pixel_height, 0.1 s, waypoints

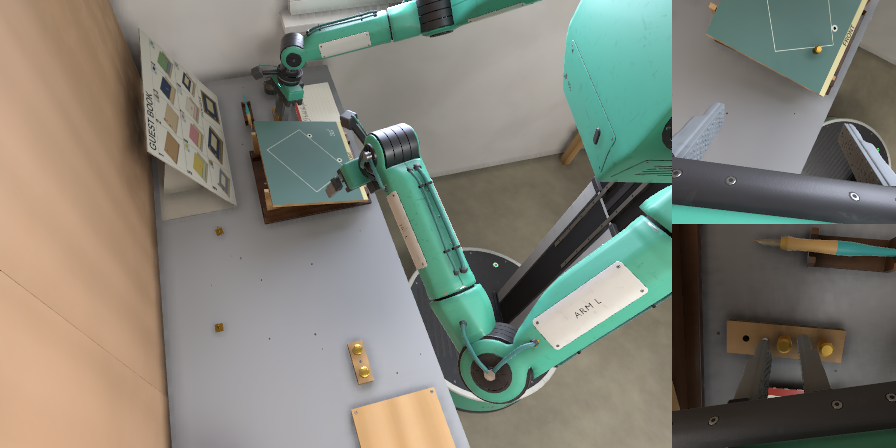R -120 982 983, -20 97 -11, -49 0 87, 26. L 72 762 580, -21 91 37, 86 -1 50, 110. Base. Camera 1019, 3 85 53, 100 -4 0

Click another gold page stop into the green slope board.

R281114034500500500500 L354180257499500500500 B500500500
